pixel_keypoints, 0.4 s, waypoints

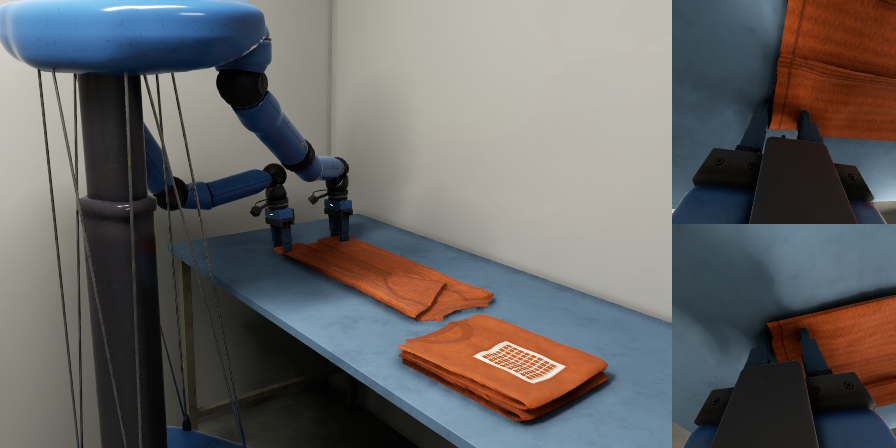R 12 41 2230, 4 98 18, 57 12 -81, 43. L -164 70 2109, 10 97 21, 57 12 -81, 43. Base. Camera 1435, 1 -97 -26

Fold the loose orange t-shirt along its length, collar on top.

R501465500496517502509521498 L442478500452537498440531502 B500500500
